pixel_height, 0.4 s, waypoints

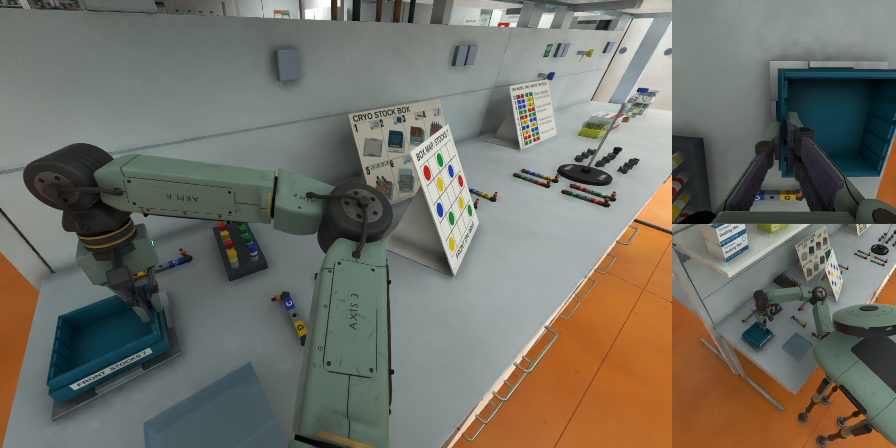R -331 390 305, -1 100 -2, -82 -3 -58, 6. Base. Camera 452, 0 57 82, 100 0 0

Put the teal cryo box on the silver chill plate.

R151307054500500500494 B500500500
